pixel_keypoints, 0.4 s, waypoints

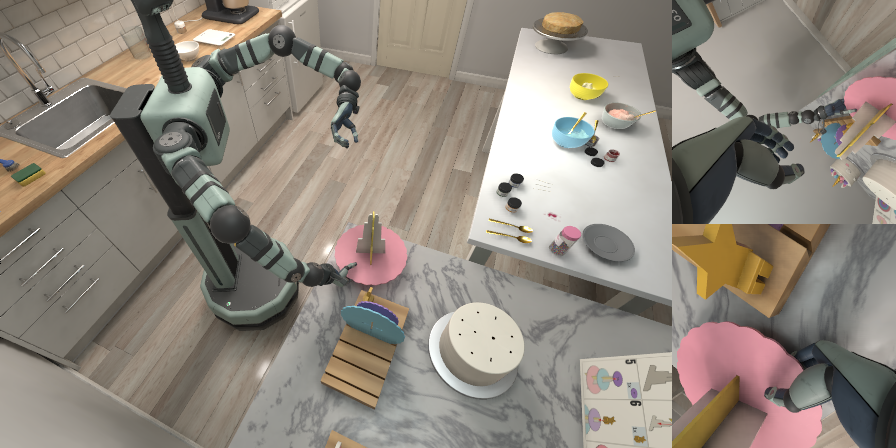R 60 148 1134, 71 -44 55, -3 76 65, 15, tips 12 25 105, 17 52 106, 3 52 106, -11 52 102. L 46 -254 1046, 49 85 -20, 87 -48 10, 19, tips 13 -23 105, 18 -55 105, 4 -55 105, -11 -56 102. Base. Camera 1024, -3 -62 -79

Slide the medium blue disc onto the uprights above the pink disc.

R473614461501580468500587463t500501500i500500500m500500500r500500500 L495331500520371500506382499t500500500i500500500m500500500r500499500 B500500500
